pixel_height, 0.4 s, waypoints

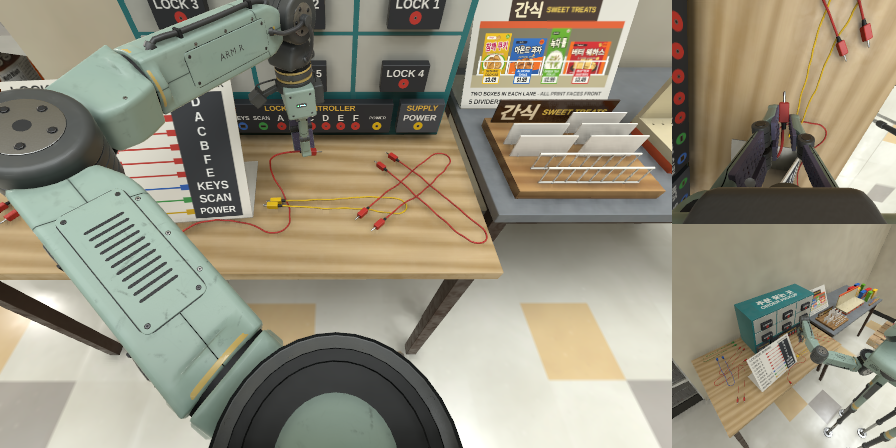R -67 430 530, 4 100 0, 27 -1 -96, 12. Base. Head 0 53. Camera 566, 0 80 60, 100 0 0

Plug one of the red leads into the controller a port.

R290134121505434493488 B500500500
